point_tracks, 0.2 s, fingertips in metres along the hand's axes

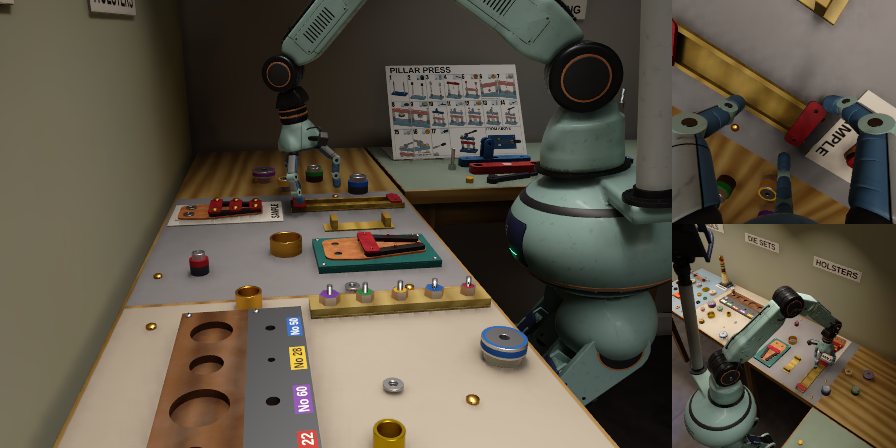R -55 -79 1216, 20 91 35, -97 23 -5, 96, tips 0 -57 147, 48 28 147, -48 28 146. Base. Camera 379, 0 -94 -33
0: (297.3, 133.6, 1.174)
1: (335.5, 180.7, 1.219)
2: (283.7, 193.0, 1.213)
3 thumb: (0.000, -0.057, 0.147)
4 index: (0.048, 0.028, 0.147)
5 middle: (-0.048, 0.028, 0.146)
base: (0.000, 0.000, 0.000)

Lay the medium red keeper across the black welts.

0: (297.3, 135.1, 1.174)
1: (335.4, 182.2, 1.220)
2: (283.4, 194.4, 1.214)
4 index: (0.049, 0.028, 0.147)
5 middle: (-0.049, 0.028, 0.146)
